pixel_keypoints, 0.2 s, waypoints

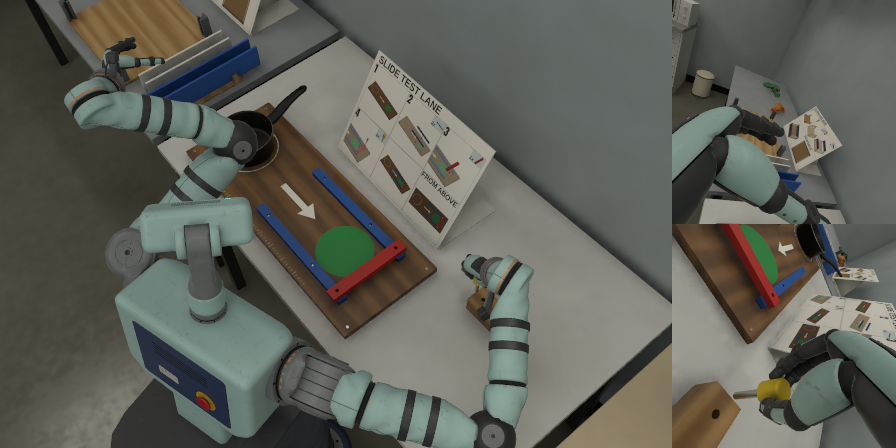R 309 118 1471, 29 39 88, -60 -64 48, 16, tips 13 26 104, 20 55 105, 6 54 105. L -381 -343 1357, 70 -41 59, 71 50 -50, 81, tips 13 10 103, 18 -89 104, 3 -89 105. Base. Camera 2259, -8 -55 -83

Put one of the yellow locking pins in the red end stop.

R616533512627567514619557509t500506499i499496499m500496499 L255267500324256500295228500 B500500500
